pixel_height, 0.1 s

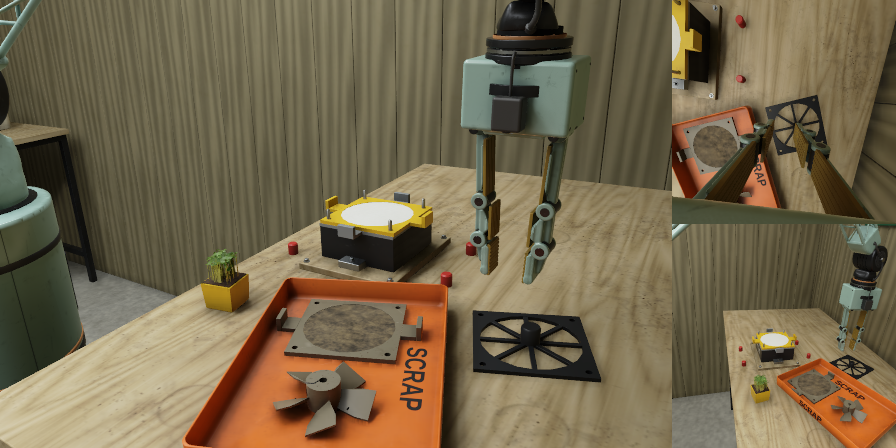R 203 300 655, -1 100 2, 83 2 -56, 40. Base. Camera 408, -2 35 94, 100 5 0

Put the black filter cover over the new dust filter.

R530282084498500498500 B500500500
